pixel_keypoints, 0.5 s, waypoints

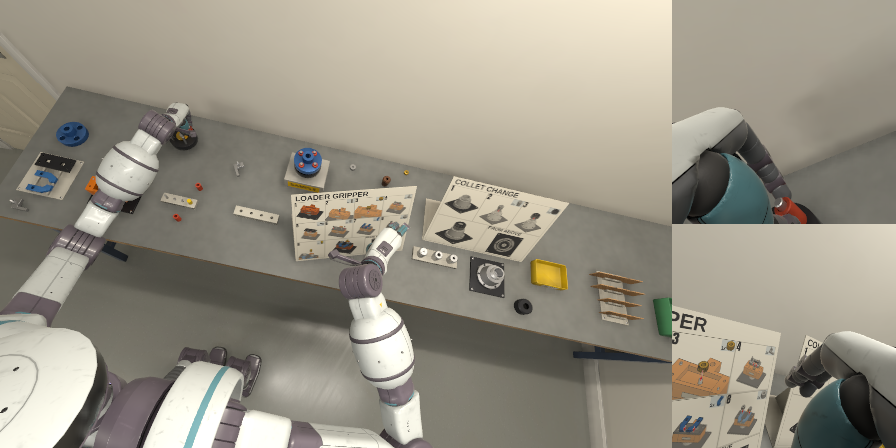R 149 62 987, 12 10 99, 67 -74 -1, 119, tips 21 -14 152, 30 130 154, 6 130 155. L -584 -380 1244, -14 19 97, 3 98 -19, 4, tips 22 -41 153, 24 -76 155, 9 -55 79. Base. Camera 1169, 11 -35 -93

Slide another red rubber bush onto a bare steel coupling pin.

R547526500t500500500i500500500m500500500 L342332500353362499353350501t500503500i500498500m500500500 B500500500
